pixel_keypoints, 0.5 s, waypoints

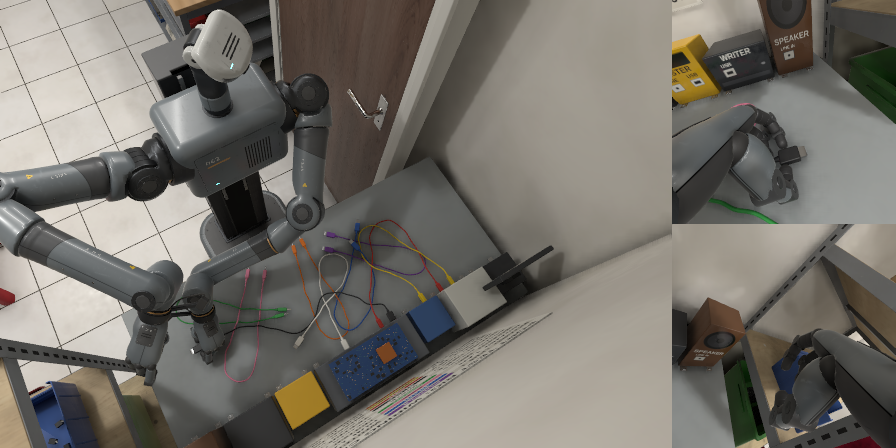R -407 311 986, -26 57 78, -17 77 -62, 16, tips 17 24 108, 26 69 109, 6 44 75, -13 40 67. L -389 356 1275, -41 47 78, -60 -79 16, 12, tips 17 -26 108, 26 -65 109, 6 -44 75, -13 -40 67. Base. Camera 1342, 7 -35 -93

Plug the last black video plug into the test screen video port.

R315677500t500500500i500500500m500500500r500500499 L373665500363678499368686501t501491497i499511496m500500499r500500499 B500500500
